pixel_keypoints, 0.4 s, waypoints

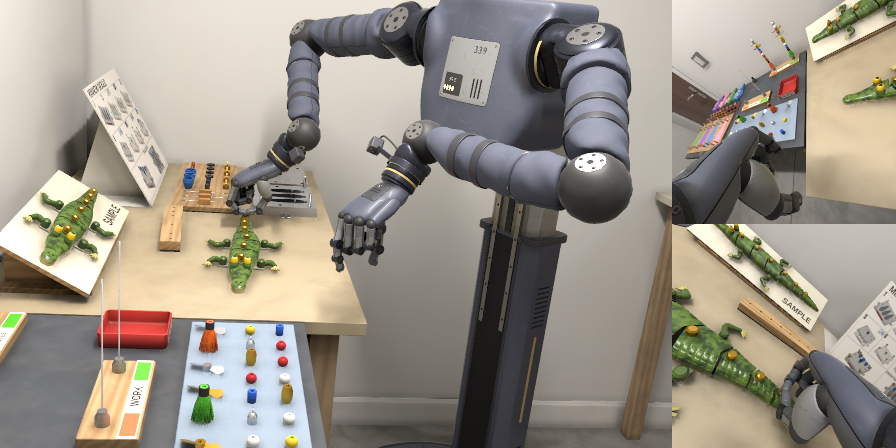R -197 -13 1693, -14 95 28, -98 -10 -16, 0, tips 17 43 105, 19 52 106, 7 45 63, -10 43 56, -22 42 51. L 34 60 1262, -9 95 29, 80 -11 59, 34, tips 15 -13 124, 15 -80 125, 6 -43 74, -10 -41 66, -21 -39 60. Base. Camera 527, 9 -95 -29

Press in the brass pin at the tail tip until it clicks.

R414407499416487500404486500t502505495i502494495m500499507r500499504l501499505 L526448500531550500506556500t500500500i500500500m500499499r500500499l500500500 B500500500
